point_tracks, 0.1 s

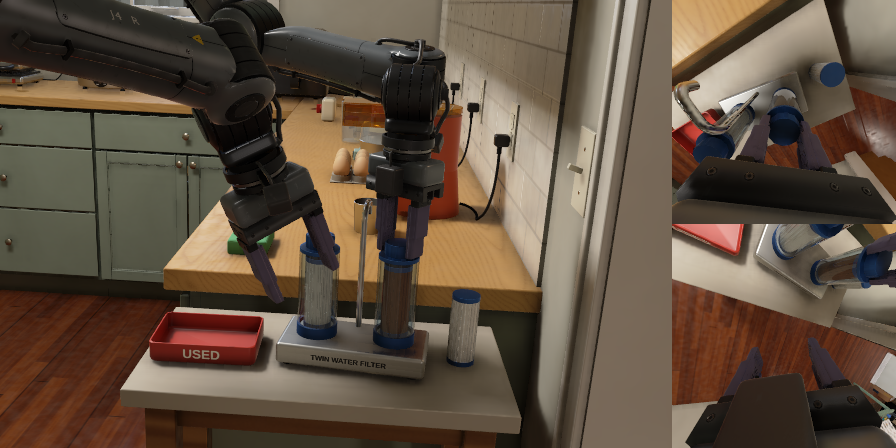R -41 58 875, 32 85 42, 83 -47 31, 66. L 88 28 1036, -5 96 29, 75 23 -62, 39. Base. Camera 497, 4 -96 -28
0: (262.1, 183.0, 0.825)
1: (268.2, 291.1, 0.862)
2: (330.3, 254.9, 0.889)
10: (405.6, 157.9, 1.002)
11: (416.4, 248.6, 1.018)
12: (382.2, 238.3, 1.055)
base: (0.000, 0.000, 0.000)

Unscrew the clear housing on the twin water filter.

0: (262.3, 183.0, 0.824)
1: (268.3, 291.2, 0.862)
2: (330.6, 254.9, 0.888)
10: (405.5, 157.8, 1.002)
11: (414.8, 247.4, 1.022)
12: (384.5, 239.8, 1.049)
